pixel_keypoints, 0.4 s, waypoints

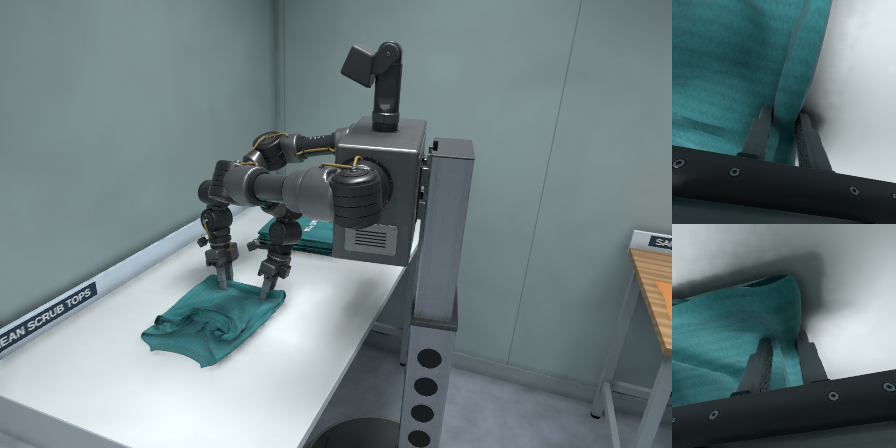R -340 187 1544, 11 98 19, 36 -21 91, 27. L -210 210 1497, -31 89 33, 36 -21 91, 27. Base. Camera 1598, 3 -92 -39

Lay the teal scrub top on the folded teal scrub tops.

R383534496387592500393587492 L440553496432601493426607500 B500500499
